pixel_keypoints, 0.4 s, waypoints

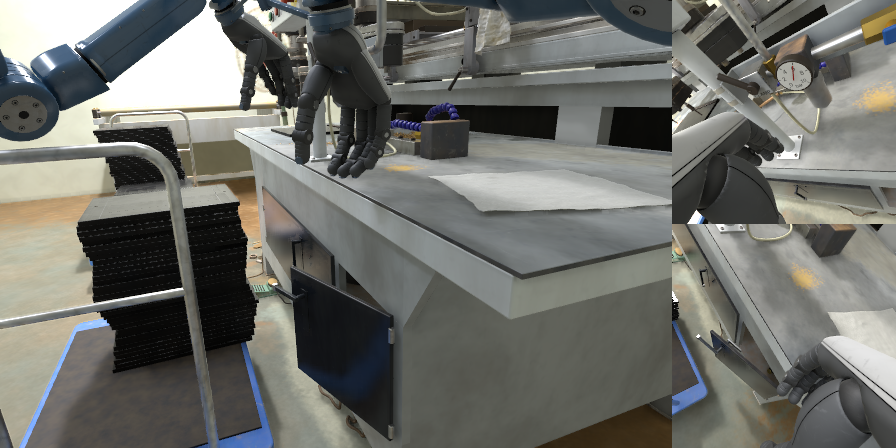R -23 -106 670, -27 96 7, 62 12 77, 64, tips 21 24 176, 30 109 178, 6 109 178, -18 111 173, -39 113 155. L -157 -294 989, 3 95 30, -57 26 -78, 136, tips 21 15 175, 30 -148 177, 6 -149 178, -18 -150 173, -40 -147 146. Camera 978, -4 -95 -30

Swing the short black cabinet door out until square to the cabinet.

R461343570421435573459450568t500500500i500500500m500500500r500500500l500500500 L430236500410318500455315500
